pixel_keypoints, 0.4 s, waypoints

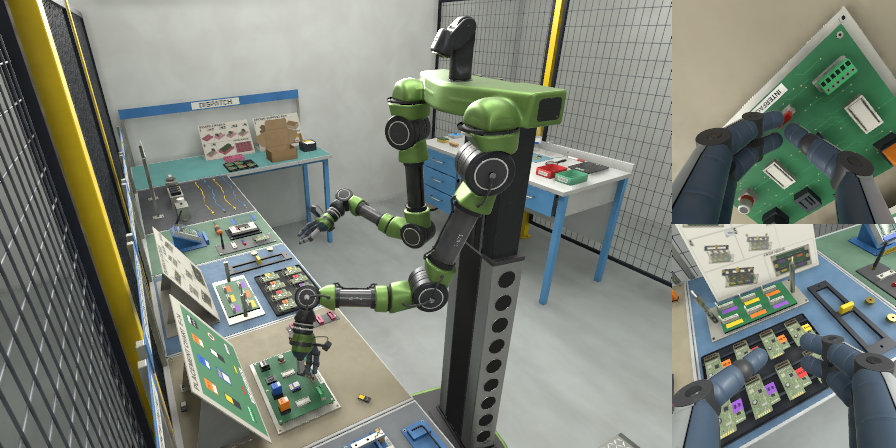R -136 58 1730, -79 57 22, -5 -43 90, 30, tips 0 -24 145, 12 23 146, -12 23 146. L -79 441 1271, 13 88 46, -38 47 -80, 0, tips 0 9 145, 12 -9 146, -12 -8 147. Base. Camera 1866, -5 -90 -43

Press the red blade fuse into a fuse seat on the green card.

R489495500466525497466515503t500500500i500500501m500500501 L467675502471725499475714505t500490496i500508497m500509497 B500500500
